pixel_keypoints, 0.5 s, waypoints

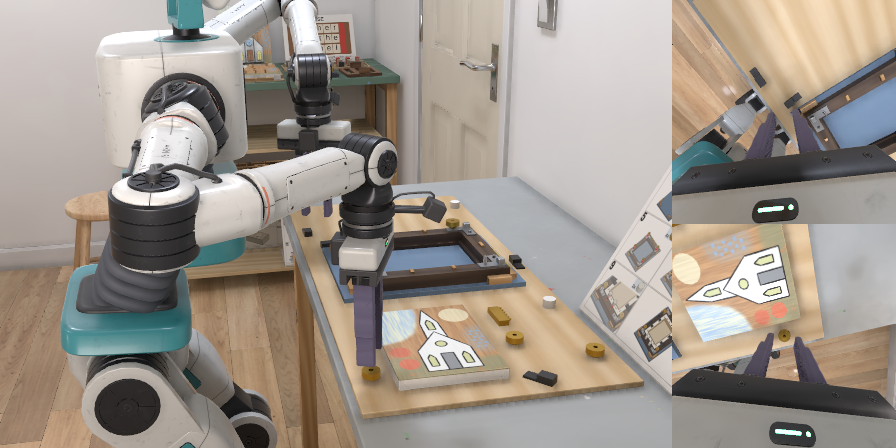R 45 165 1075, 3 94 34, -22 33 -92, 38. L -36 -29 1527, 3 94 33, 96 6 -26, 32. Base. Camera 1350, -3 -94 -33

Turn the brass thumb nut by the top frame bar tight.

R533580506538687505530719505 L501384499516476501489475498 B500500500
